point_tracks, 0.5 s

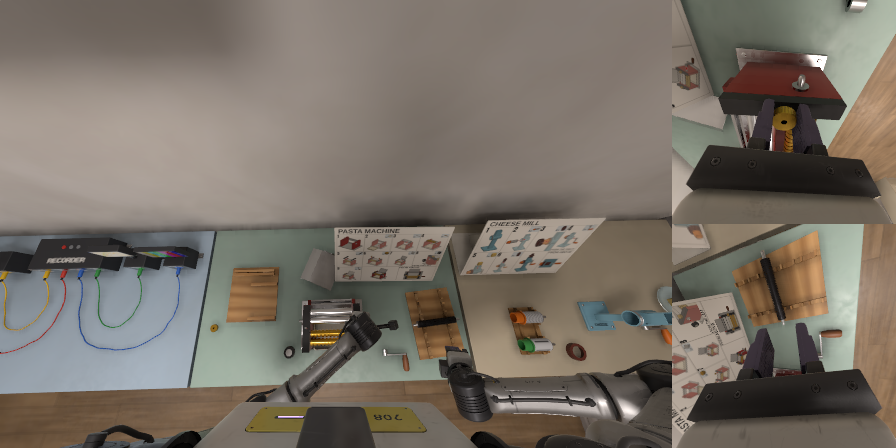R 351 399 673, 28 8 96, 2 100 -9, 30. L 75 348 760, 1 36 93, -8 93 -36, 26. Base. Head 0 69. Camera 1876, 0 -36 -93
0: (462.7, 379.4, 0.558)
1: (451.4, 347.1, 0.675)
2: (452.4, 364.6, 0.670)
10: (360.6, 328.4, 0.648)
11: (356.8, 333.2, 0.752)
12: (357.5, 318.4, 0.768)
base: (0.000, 0.000, 0.000)
head: (0.002, 1.200)

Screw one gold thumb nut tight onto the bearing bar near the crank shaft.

0: (462.8, 379.4, 0.557)
1: (451.5, 347.2, 0.675)
2: (452.5, 364.7, 0.670)
10: (360.7, 328.0, 0.649)
11: (354.3, 326.4, 0.760)
12: (359.9, 324.2, 0.762)
head: (0.005, 1.200)
